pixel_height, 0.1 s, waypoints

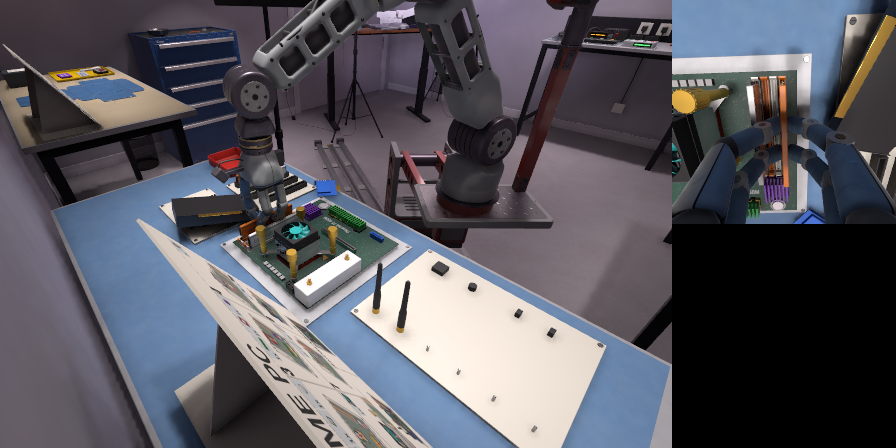R -150 395 576, -2 100 -1, -68 0 73, 0, tips 18 -7 145, 18 8 145, -18 9 145, -18 -7 145. Base. Camera 439, 0 59 81, 100 1 0

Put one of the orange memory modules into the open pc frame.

R266222027501500498500t500523486i500466478m500465477r500535476 B500500500
